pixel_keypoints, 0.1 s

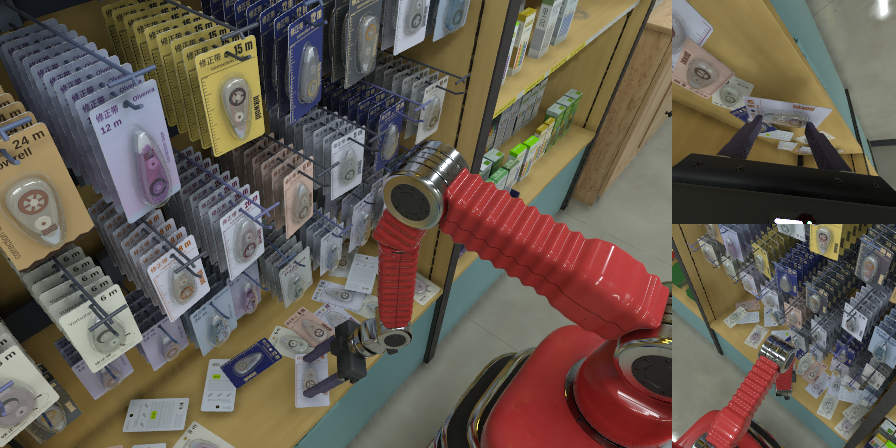R -63 363 1205, -68 54 50, 5 71 -70, 79. Camera 1188, -1 -71 -71

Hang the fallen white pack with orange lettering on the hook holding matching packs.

R508696491473700489473754494
